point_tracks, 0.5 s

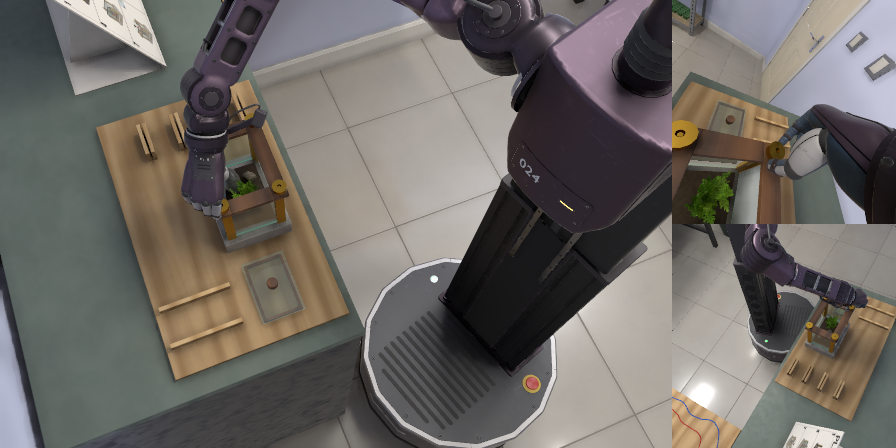R -189 -30 1138, -2 42 91, -9 90 -42, 14, tips 13 20 105, 13 55 106, 5 37 59, -8 34 53, -18 34 48. Base. Camera 2066, 2 -42 -91
0: (207.8, 168.1, 1.029)
1: (219.9, 195.2, 1.145)
2: (216.7, 213.7, 1.131)
3: (0.013, 0.020, 0.105)
4: (0.013, 0.055, 0.106)
5: (0.005, 0.037, 0.059)
6: (-0.008, 0.034, 0.053)
7: (-0.018, 0.034, 0.048)
base: (0.000, 0.000, 0.000)

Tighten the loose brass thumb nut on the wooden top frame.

0: (208.1, 168.1, 1.028)
1: (219.8, 197.1, 1.143)
2: (217.2, 211.8, 1.132)
3: (-0.003, 0.025, 0.105)
4: (0.027, 0.050, 0.106)
